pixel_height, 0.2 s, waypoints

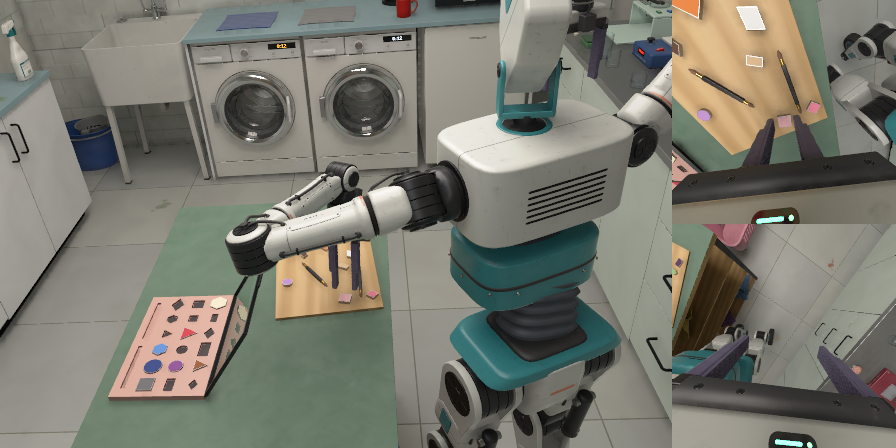R 505 571 1421, 0 100 0, 93 0 37, 128. L -54 914 1135, -5 98 -20, 97 0 -22, 35. Base. Camera 963, -5 55 83, 100 8 0

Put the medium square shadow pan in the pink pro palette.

R568078392 L343291035500500500501 B500500500
